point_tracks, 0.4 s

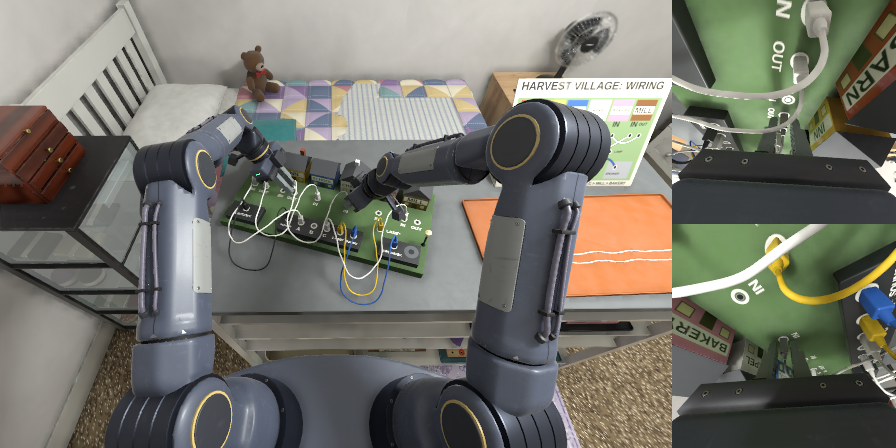R 42 -62 836, -39 22 90, -67 60 -44, 18. L -132 -109 869, 51 58 63, 21 -80 57, 18. Base. Head 0 54. Camera 697, 0 -58 -81
0: (371.7, 186.4, 0.728)
1: (354.5, 196.6, 0.844)
2: (345.6, 204.5, 0.827)
10: (261.4, 154.6, 0.793)
11: (290.9, 180.3, 0.880)
12: (287.0, 189.9, 0.858)
base: (0.000, 0.000, 0.000)
head: (0.000, 0.951)

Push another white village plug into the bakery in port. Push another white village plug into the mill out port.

0: (380.7, 169.8, 0.668)
1: (362.5, 185.4, 0.784)
2: (353.1, 193.6, 0.768)
10: (251.7, 140.1, 0.760)
11: (282.6, 168.6, 0.848)
12: (278.4, 178.3, 0.826)
